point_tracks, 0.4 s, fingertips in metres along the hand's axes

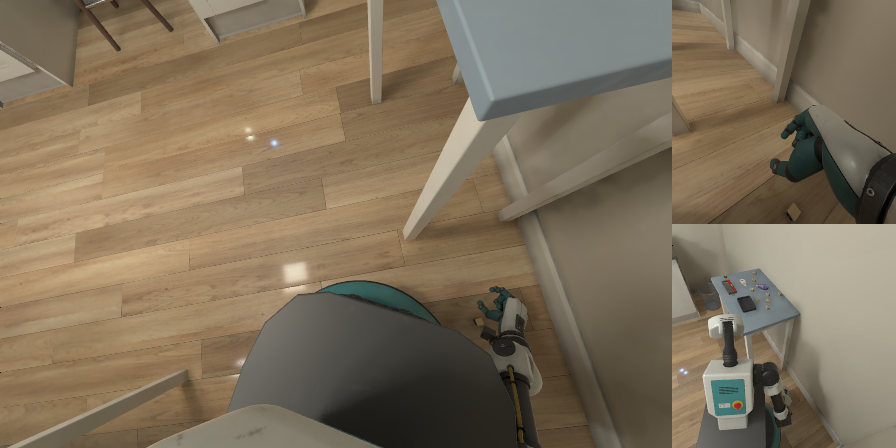R 446 215 768, -10 -14 98, 66 -75 -4, 22, tips 15 21 124, 15 72 126, 6 43 74, -10 40 66, -21 39 60. Base. Head 18 50. Camera 1014, -15 -21 -96
0: (519.3, 316.3, 0.650)
1: (481.8, 301.4, 0.769)
2: (491.5, 290.8, 0.767)
3 thumb: (0.015, 0.021, 0.124)
4 index: (0.015, 0.072, 0.126)
5 middle: (0.006, 0.043, 0.074)
6 ring: (-0.010, 0.040, 0.066)
7 little: (-0.021, 0.039, 0.060)
base: (0.000, 0.000, 0.000)
head: (0.315, 0.868)

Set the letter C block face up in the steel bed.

0: (517.9, 318.6, 0.670)
1: (486.0, 302.1, 0.791)
2: (497.6, 293.6, 0.785)
3 thumb: (0.015, 0.020, 0.124)
7 little: (-0.021, 0.039, 0.059)
